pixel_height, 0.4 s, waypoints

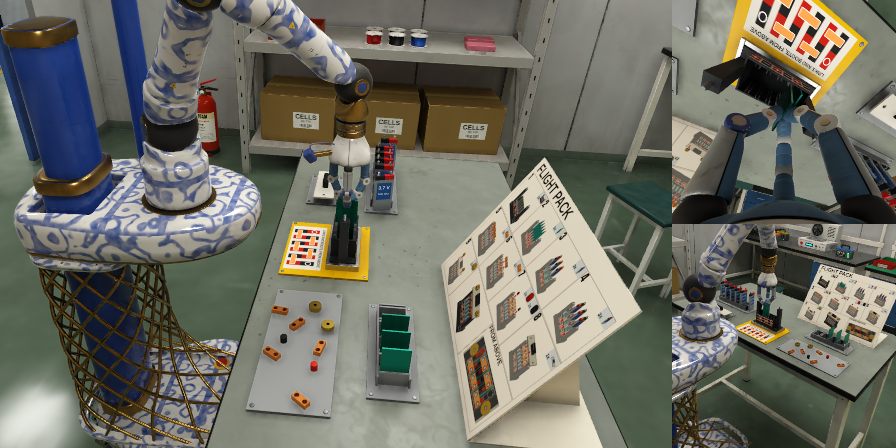R 46 539 968, 1 100 -2, 8 2 100, 0, tips 0 -9 147, 6 3 146, -6 3 146. Base. Camera 658, 2 53 85, 100 -4 0

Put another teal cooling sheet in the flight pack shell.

R346212084500500500509t500516491i483490488m517490488 B500500500
